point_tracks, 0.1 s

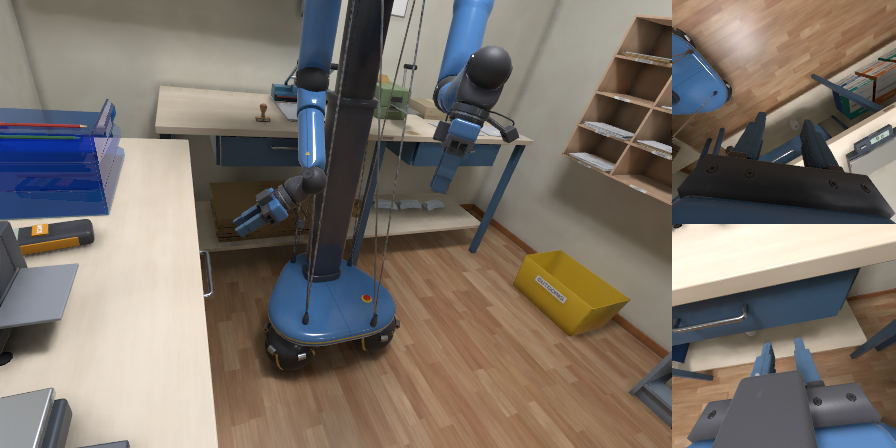R -249 7 909, -84 54 0, -35 -55 76, 30. L 205 -78 687, -32 91 27, -22 21 -95, 49. Camera 629, 16 -84 -52
0: (278.4, 200.8, 0.910)
1: (241.4, 231.0, 0.890)
2: (238.6, 220.5, 0.928)
10: (463.5, 123.9, 0.654)
11: (439.6, 185.5, 0.654)
12: (437.1, 182.0, 0.720)

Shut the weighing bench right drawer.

done
